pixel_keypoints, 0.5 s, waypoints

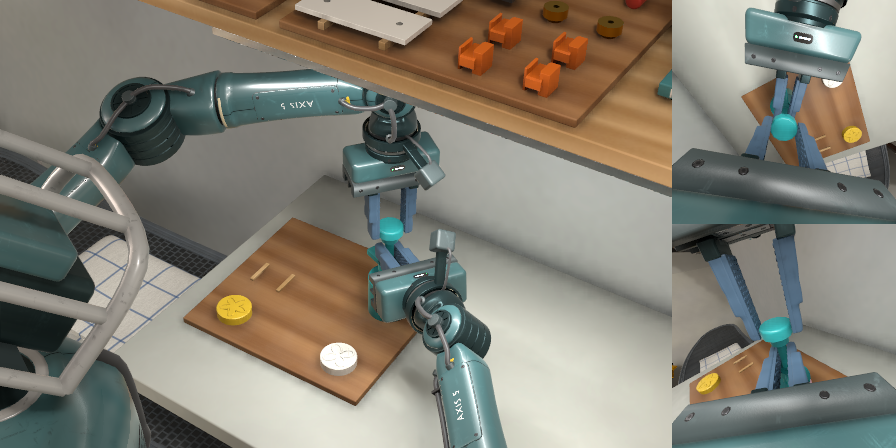R 70 36 1372, -33 -45 83, 94 -22 25, 11. L 69 1 1343, 2 77 64, -96 20 -21, 33. Base. Camera 1007, -1 -78 -63

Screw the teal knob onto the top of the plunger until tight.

R588608500545541500559536499 L554386500547495509558506492
